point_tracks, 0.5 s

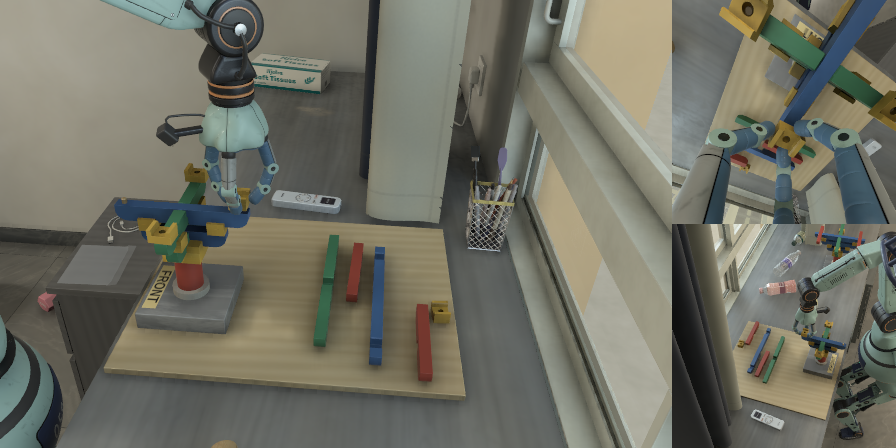R -141 -38 876, -3 84 54, 7 -54 84, 27, tips 0 -20 147, 19 11 147, -19 11 147. Base. Camera 1466, 3 -84 -54
0: (232.5, 119.3, 0.811)
1: (234.4, 204.8, 0.856)
2: (241.1, 188.7, 0.896)
3: (0.000, -0.020, 0.147)
4: (0.019, 0.011, 0.147)
5: (-0.019, 0.011, 0.147)
base: (0.000, 0.000, 0.000)

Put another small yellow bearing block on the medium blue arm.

0: (232.7, 125.0, 0.815)
1: (236.1, 207.0, 0.867)
2: (240.6, 195.9, 0.894)
3: (0.000, -0.019, 0.146)
4: (0.016, 0.011, 0.146)
5: (-0.017, 0.011, 0.146)
